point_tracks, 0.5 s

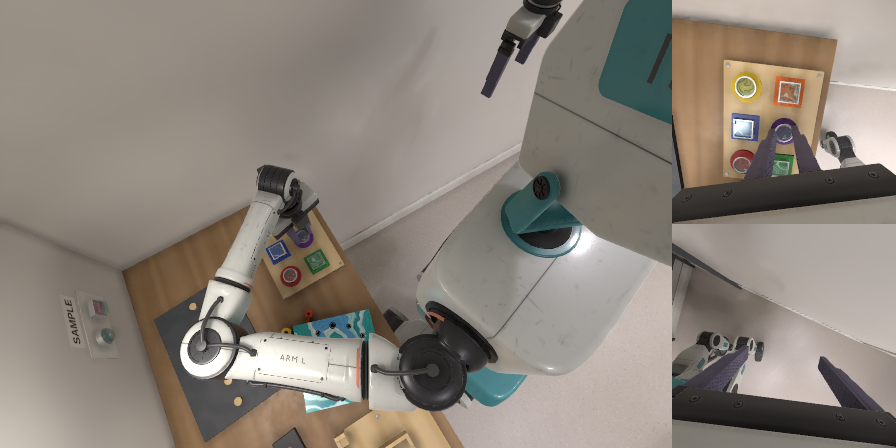R 399 -354 788, 6 39 92, 70 -68 24, 128. L -90 27 864, 8 40 91, 71 -67 23, 28. Base. Camera 835, -6 -39 -92
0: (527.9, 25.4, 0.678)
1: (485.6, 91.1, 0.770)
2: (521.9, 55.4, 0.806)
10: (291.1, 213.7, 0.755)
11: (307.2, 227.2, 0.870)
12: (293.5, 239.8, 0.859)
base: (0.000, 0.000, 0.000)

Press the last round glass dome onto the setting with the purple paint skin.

0: (527.7, 25.4, 0.678)
1: (485.4, 91.1, 0.771)
2: (521.7, 55.4, 0.806)
10: (293.9, 218.0, 0.769)
11: (307.5, 231.0, 0.884)
12: (296.3, 241.3, 0.875)
